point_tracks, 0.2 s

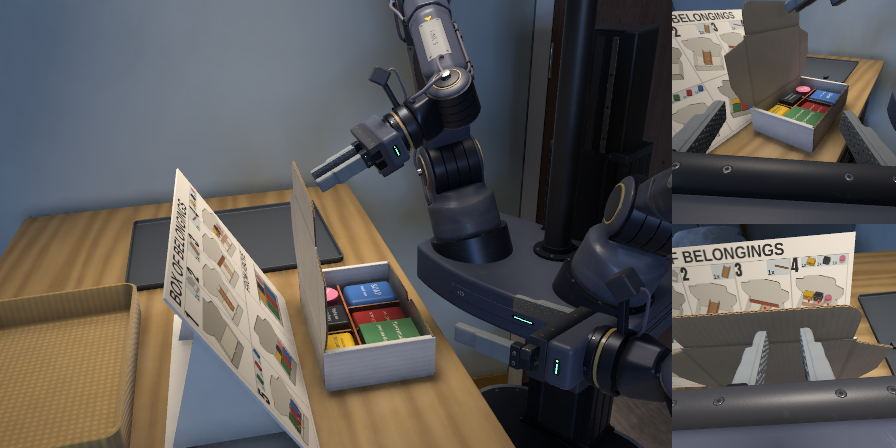R -19 -67 958, -85 52 1, -22 -38 90, 30. L 187 111 761, -69 -20 70, 72 -19 67, 110. Base. Camera 586, -4 -92 -40
0: (392.2, 134.4, 0.957)
1: (325.6, 182.5, 0.936)
2: (318.8, 171.7, 0.981)
10: (595.0, 352.6, 0.678)
11: (524.9, 303.3, 0.804)
12: (462.2, 334.9, 0.718)
base: (0.000, 0.000, 0.000)

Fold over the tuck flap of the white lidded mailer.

0: (382.4, 139.6, 0.934)
1: (305.2, 170.0, 0.903)
2: (299.8, 159.3, 0.947)
10: (595.1, 352.6, 0.677)
11: (525.0, 303.4, 0.804)
12: (462.3, 334.9, 0.718)
